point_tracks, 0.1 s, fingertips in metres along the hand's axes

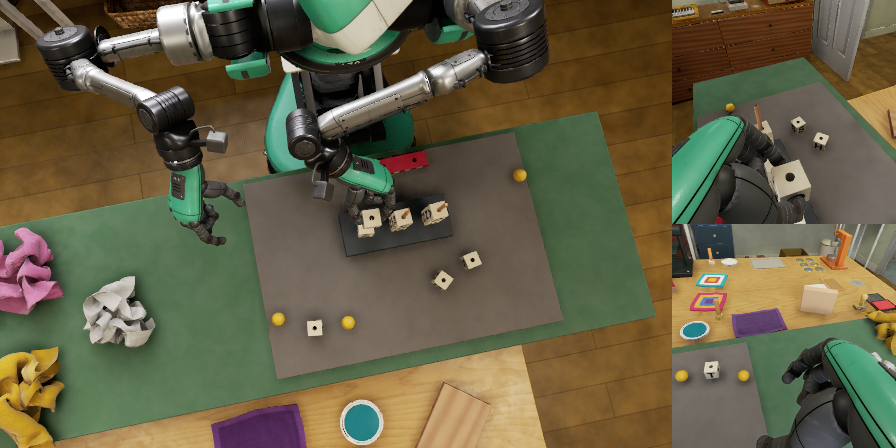R -189 -5 824, 46 32 83, -40 91 -13, 38, tips 15 10 125, 15 83 125, 6 44 74, -10 41 66, -21 40 59. L 66 -13 852, 6 64 76, -99 13 -4, 16, tips 16 -24 124, 15 -65 126, 6 -45 62, -10 -43 56, -22 -42 51. Base. Camera 1865, 0 -14 -99
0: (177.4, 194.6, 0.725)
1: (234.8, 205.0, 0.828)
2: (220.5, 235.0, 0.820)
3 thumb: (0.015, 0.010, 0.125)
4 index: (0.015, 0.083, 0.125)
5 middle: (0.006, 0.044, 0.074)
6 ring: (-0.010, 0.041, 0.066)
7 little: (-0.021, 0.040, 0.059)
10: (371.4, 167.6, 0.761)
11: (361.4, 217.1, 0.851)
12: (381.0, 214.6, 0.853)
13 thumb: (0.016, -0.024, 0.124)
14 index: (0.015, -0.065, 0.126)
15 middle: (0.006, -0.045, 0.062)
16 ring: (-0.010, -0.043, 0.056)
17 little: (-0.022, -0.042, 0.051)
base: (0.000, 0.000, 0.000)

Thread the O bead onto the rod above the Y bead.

0: (177.5, 194.7, 0.725)
1: (234.8, 205.1, 0.828)
2: (220.6, 235.0, 0.820)
4 index: (0.015, 0.082, 0.125)
5 middle: (0.006, 0.044, 0.073)
7 little: (-0.021, 0.039, 0.059)
10: (370.9, 169.4, 0.771)
11: (364.9, 217.6, 0.862)
12: (376.4, 216.1, 0.863)
13 thumb: (0.016, -0.036, 0.121)
14 index: (0.017, -0.052, 0.122)
17 little: (-0.022, -0.042, 0.050)
